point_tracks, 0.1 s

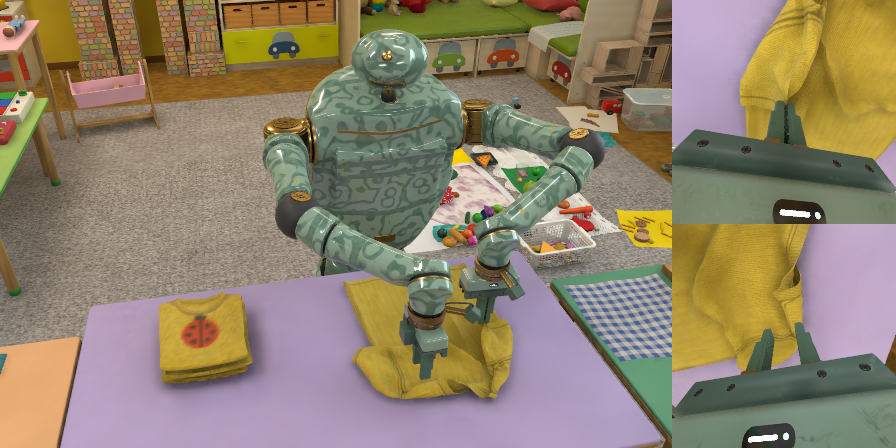R 166 274 1175, 1 83 55, 23 54 -81, 30. L 314 198 1300, 0 84 55, -99 8 -11, 3. Base. Camera 1683, -1 -83 -55
0: (424.9, 318.2, 1.109)
1: (416.2, 355.2, 1.196)
2: (425.1, 374.1, 1.155)
10: (489.6, 271.3, 1.234)
11: (476.8, 316.2, 1.299)
12: (487.0, 315.2, 1.301)
base: (0.000, 0.000, 0.000)

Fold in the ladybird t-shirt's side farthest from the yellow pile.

0: (424.9, 318.3, 1.109)
1: (416.3, 355.3, 1.196)
2: (425.1, 374.2, 1.155)
10: (496.4, 267.8, 1.226)
11: (483.7, 312.8, 1.292)
12: (492.9, 312.4, 1.293)
